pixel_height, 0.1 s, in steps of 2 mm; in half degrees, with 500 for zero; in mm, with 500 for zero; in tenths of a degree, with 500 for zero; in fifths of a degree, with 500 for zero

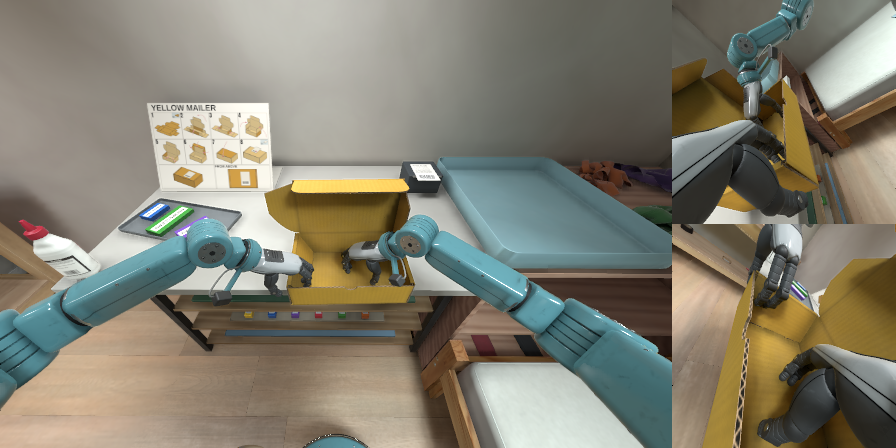R 67 512 363, 0 100 0, -84 0 55, 60, tips 15 9 124, 21 83 125, 4 87 125. L -105 472 298, 6 100 4, -93 7 -35, 49, tips 16 -14 124, 21 -79 125, 4 -77 125. Base. Head 0 42. Camera 1428, 0 67 74, 100 0 0

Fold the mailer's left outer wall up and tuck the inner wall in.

R360276453498500498504t500498500i500504500m500499500 L294283478499525500501t500500500i500500500m501501500 B500500500 E501500
